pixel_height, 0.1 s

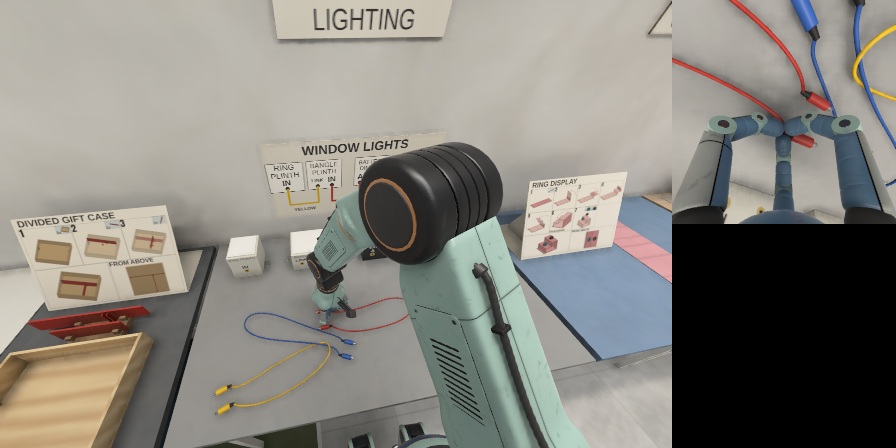R -21 681 334, 0 100 1, -97 1 -23, 4, tips 0 -9 132, 9 4 132, -10 5 131. Base. Head -9 43. Camera 704, 0 68 73, 100 0 0

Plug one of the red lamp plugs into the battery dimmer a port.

R328308035500500500496t500502499i496498498m504499498 B500500500 E500500
